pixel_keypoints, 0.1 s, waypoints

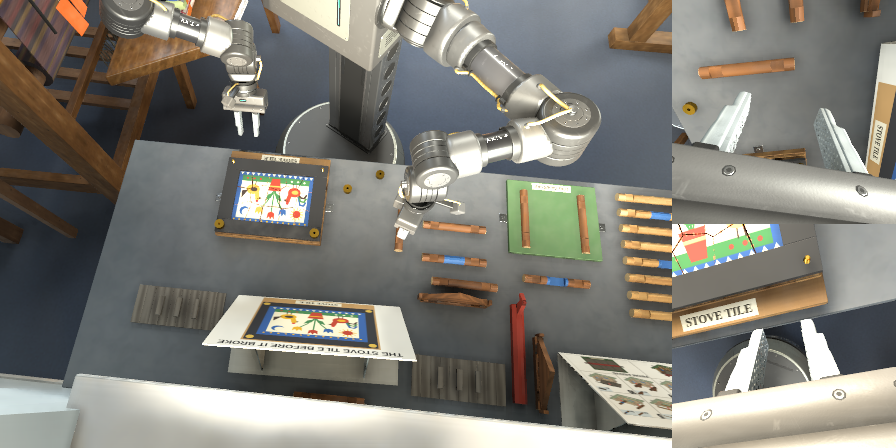R -244 -261 1264, -5 72 69, -99 -10 4, 34. L 171 -6 1068, -1 35 94, -45 84 -32, 63. Base. Camera 1179, 1 -35 -94

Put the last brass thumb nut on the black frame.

R407302500421362501402358501 L578466500562518500576474500 B474499534
